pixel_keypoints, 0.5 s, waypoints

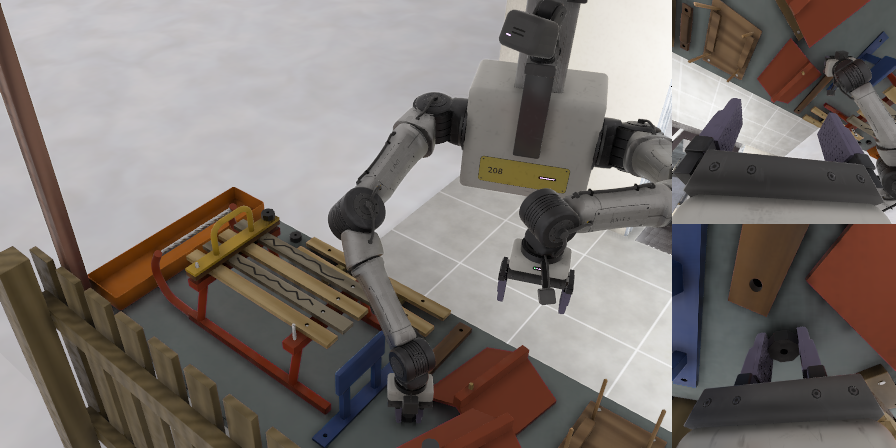R 160 415 1534, 2 79 61, 100 2 -6, 32. L 345 126 1228, 2 79 62, -95 -18 26, 94. Base. Camera 1298, -2 -79 -62

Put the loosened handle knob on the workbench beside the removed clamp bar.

R573728502555781502586782501 L705527500 B500500500
